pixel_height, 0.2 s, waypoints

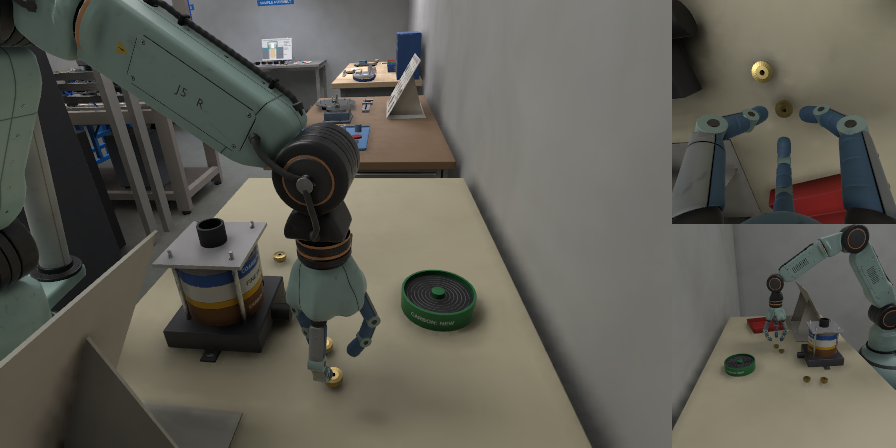R -24 374 351, 0 100 1, 72 1 -69, 41, tips 0 -29 146, 25 14 146, -25 14 146. Base. Camera 431, -2 47 88, 100 5 0

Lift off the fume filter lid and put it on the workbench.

R314279163500440500514t500493500i506504500m494503500 B500500500
